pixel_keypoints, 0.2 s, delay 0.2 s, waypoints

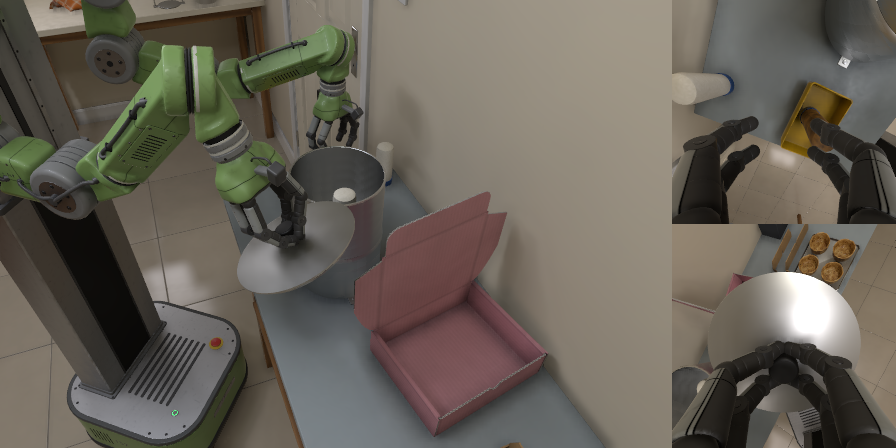R -71 14 741, 42 73 54, -64 66 -41, 0, tips 20 -5 144, 18 6 145, -18 5 145, -18 -6 145. L -7 -195 1259, 0 73 68, -73 47 -50, 57, tips 18 37 147, 18 -37 147, -18 -36 147, -18 37 147. Base. Camera 881, -1 -73 -68

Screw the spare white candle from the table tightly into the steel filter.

R409416498455506499445519499t499521488i500468478m500467478r500535476 L523307516505371532538372498t500500500i500500500m500500501r500500500 B500500500
